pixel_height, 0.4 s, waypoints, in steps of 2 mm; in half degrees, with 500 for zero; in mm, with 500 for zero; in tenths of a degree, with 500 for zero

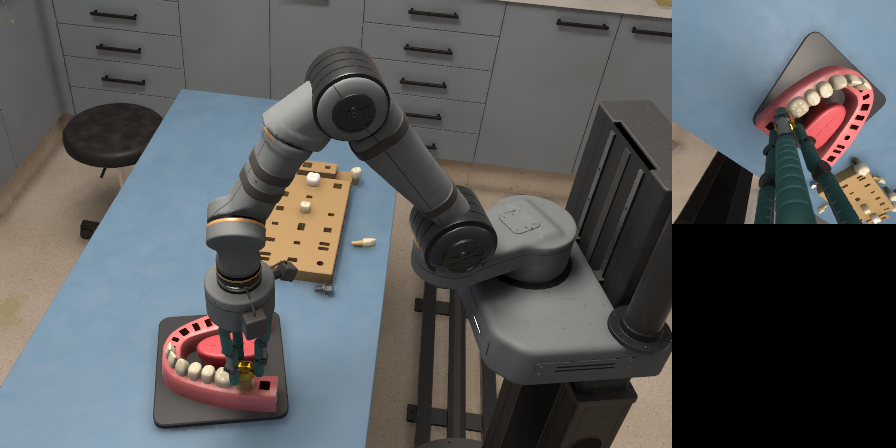R -98 924 739, 1 100 0, -100 1 8, 32. Base. Camera 1869, 3 64 77, 100 -5 0

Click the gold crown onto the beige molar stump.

R243372465500499496469
